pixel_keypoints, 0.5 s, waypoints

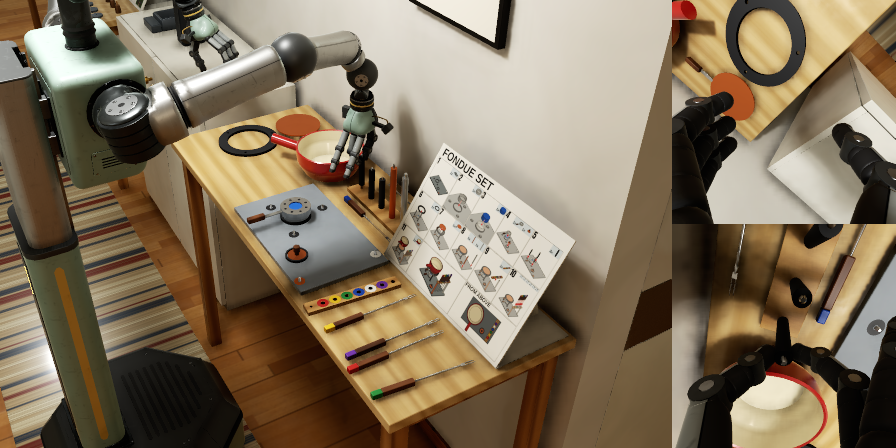R 66 -172 1985, 1 80 59, -62 47 -63, 10, tips 0 -15 144, 23 91 138, 0 13 146, -23 91 139. L -346 -462 2230, 33 81 48, -85 3 53, 88, tips 0 54 145, 23 -52 147, 0 -52 147, -23 -52 147. Base. Camera 1135, -1 -81 -59

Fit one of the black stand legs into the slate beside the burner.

R512337481512397481512402482t500510496i500494503m500483493r500492504 L364203500366265501396257499t500500500i500500500m500500500r500500500 B500500500
